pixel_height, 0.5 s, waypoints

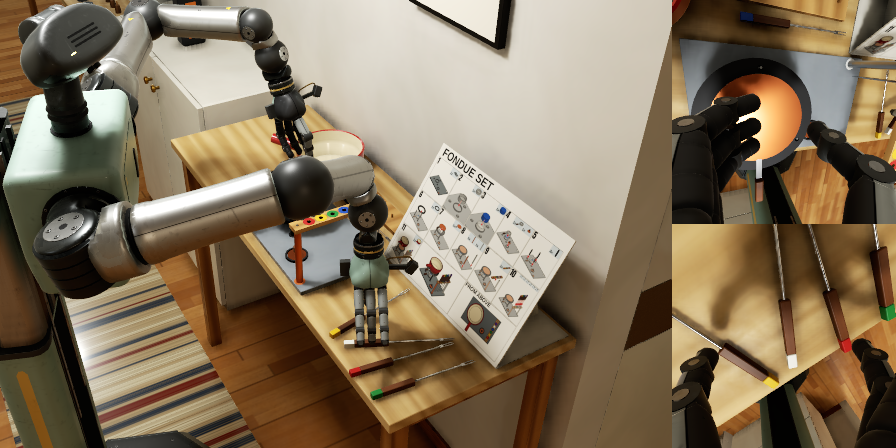R 62 1071 1155, 3 98 -19, 1 -19 -98, 123, tips 0 -71 146, 23 103 129, 0 70 147, -23 103 129. L -85 932 1589, 28 94 -20, 46 -31 -83, 42, tips 0 31 145, 23 -29 147, 0 -29 147, -23 -30 147. Base. Camera 1135, 0 59 81, 100 1 0

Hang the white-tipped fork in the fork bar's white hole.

R368317065508555482466t500515499i500500500m500479500r500500500 L302149202500500500501t500501500i500500500m500500500r500500500 B500500500
